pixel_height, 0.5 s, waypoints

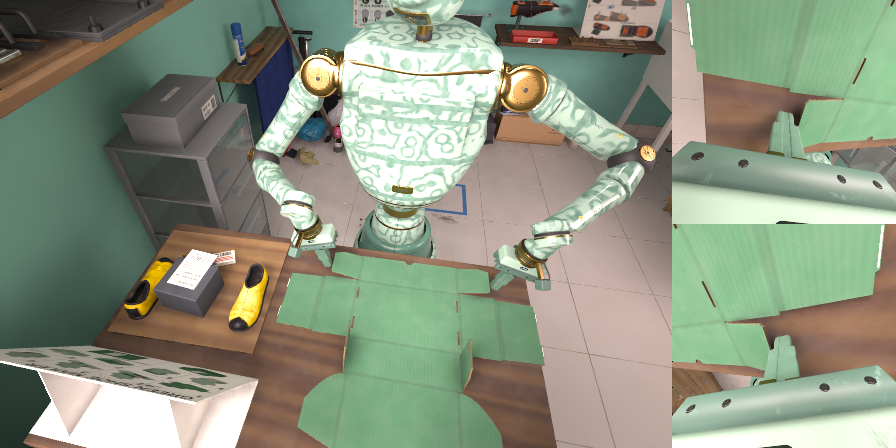R -35 820 688, 32 95 -6, -93 32 17, 0. L 407 820 605, -32 95 5, -93 -32 18, 0. Base. Camera 838, -1 70 71, 100 1 0

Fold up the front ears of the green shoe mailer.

R334257037493500461501 L487278036506500539501 B500500500
